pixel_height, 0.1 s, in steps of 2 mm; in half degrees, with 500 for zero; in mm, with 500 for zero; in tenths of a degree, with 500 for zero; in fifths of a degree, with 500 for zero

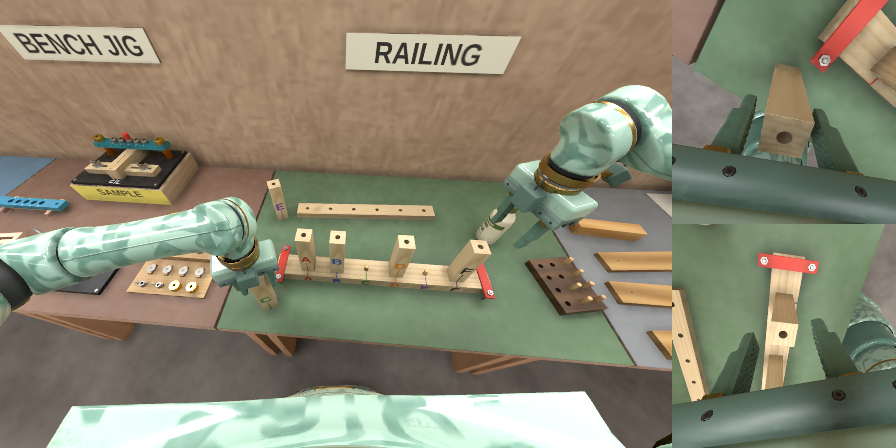R 340 361 274, 0 100 0, 27 0 -96, 53. L -170 485 214, 0 100 -1, 94 1 33, 53. Base. Head -1 52. Camera 1417, 0 78 62, 100 0 0

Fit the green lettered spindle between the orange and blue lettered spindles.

R509228528 L261288454501500500500
